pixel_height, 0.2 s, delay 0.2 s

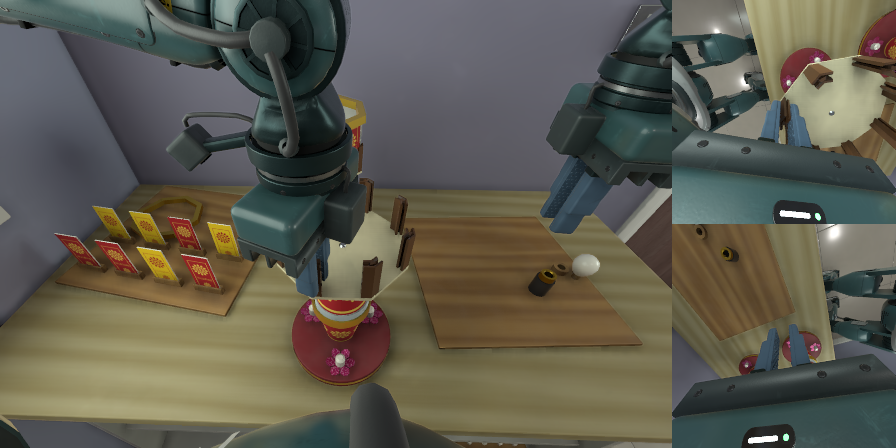R 246 200 242, 1 100 0, -14 0 -99, 15. L -24 229 181, 0 100 1, 42 -1 91, 12. Base. Head 6 41. Camera 482, 0 66 75, 100 0 0

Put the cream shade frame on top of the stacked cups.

R559214282500500500499 L313285237500500500488 B500500500 E500500
